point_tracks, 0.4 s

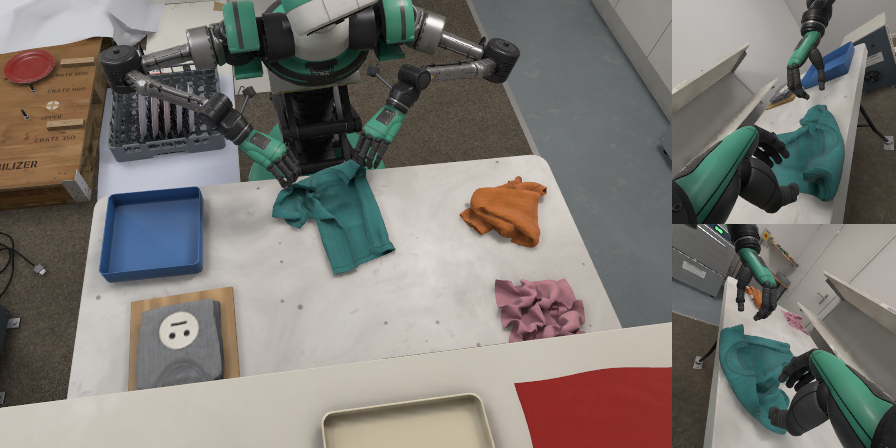R -129 -124 1251, 22 61 76, 88 22 -43, 36, tips 15 21 125, 21 73 125, 4 72 125, -12 73 122, -28 75 109. L 78 -172 1285, -19 70 69, 58 -49 65, 36, tips 15 -21 124, 21 -73 125, 4 -72 125, -13 -73 122, -28 -75 109. Base. Camera 1093, 2 -53 -85
0: (266.9, 136.3, 1.159)
1: (273.1, 170.5, 1.263)
2: (292.2, 174.5, 1.239)
3: (0.015, 0.021, 0.125)
4: (0.021, 0.073, 0.125)
5: (0.004, 0.072, 0.125)
6: (-0.012, 0.073, 0.122)
7: (-0.028, 0.075, 0.109)
10: (377.4, 114.7, 1.203)
11: (371.7, 150.7, 1.304)
12: (359.6, 159.5, 1.267)
13: (0.015, -0.021, 0.124)
14: (0.021, -0.073, 0.125)
15: (0.004, -0.072, 0.125)
16: (-0.013, -0.073, 0.122)
17: (-0.028, -0.075, 0.109)
base: (0.000, 0.000, 0.000)

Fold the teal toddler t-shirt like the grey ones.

0: (272.6, 140.3, 1.142)
1: (276.1, 173.3, 1.247)
2: (295.3, 179.1, 1.224)
7: (-0.028, 0.074, 0.109)
10: (380.6, 119.4, 1.185)
11: (376.0, 153.4, 1.290)
12: (364.5, 164.0, 1.255)
13: (0.015, -0.020, 0.124)
15: (0.004, -0.073, 0.125)
16: (-0.012, -0.073, 0.122)
